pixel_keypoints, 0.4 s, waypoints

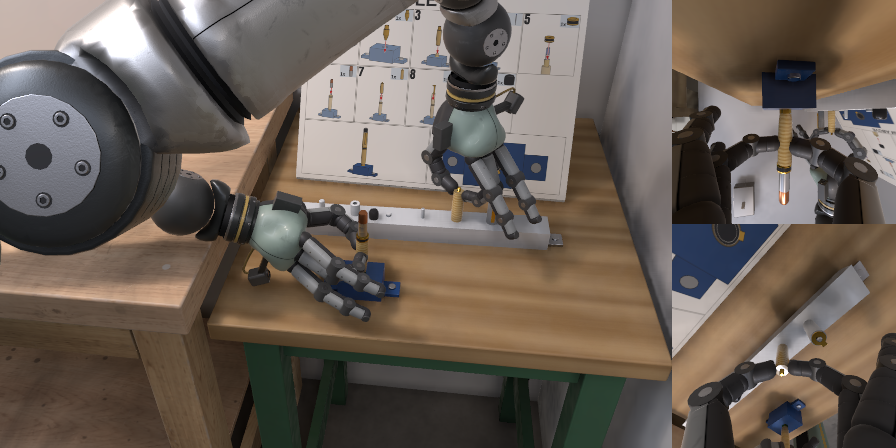R 170 -37 886, 4 79 62, 65 45 -61, 10, tips 0 -17 129, 23 102 130, 0 11 130, -23 101 130. L 37 37 808, 94 27 21, 3 -68 74, 7, tips 0 14 128, 23 -77 145, 0 -11 131, -23 -77 145. Base. Camera 1405, -4 -79 -61

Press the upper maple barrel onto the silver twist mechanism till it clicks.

R631324487618437485629447492t500510495i500490509m500486491r500490508 L437504501529533498529550505t500485491i500500500m500529475r500500500 B499500500
